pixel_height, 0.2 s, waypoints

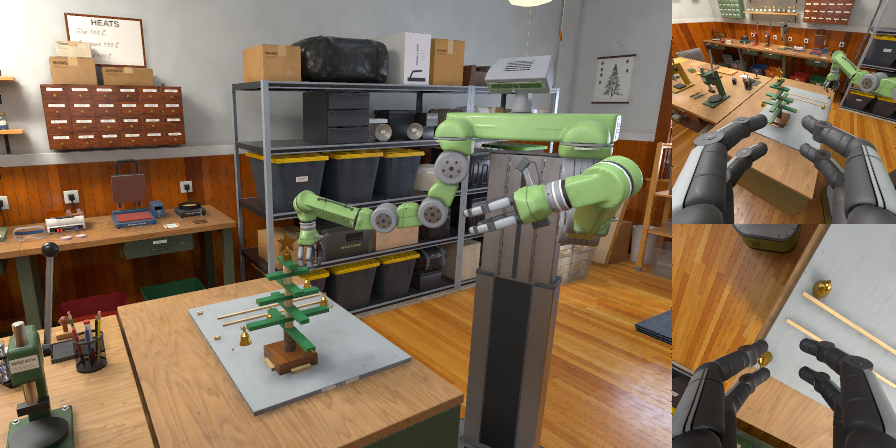R -95 610 1700, 8 100 3, -45 6 -89, 34, tips 18 -25 147, 18 25 146, -18 25 146, -18 -25 147. L 297 233 937, -75 40 54, 58 0 81, 38, tips 18 27 147, 18 -27 147, -18 -27 147, -18 27 147. Base. Camera 749, 0 25 97, 100 0 0

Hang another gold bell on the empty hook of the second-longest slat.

R313266133499466500501t500500500i500500500m500500500r500500500 L476217516500500500501t500500500i500500500m500500500r500499500 B500500500
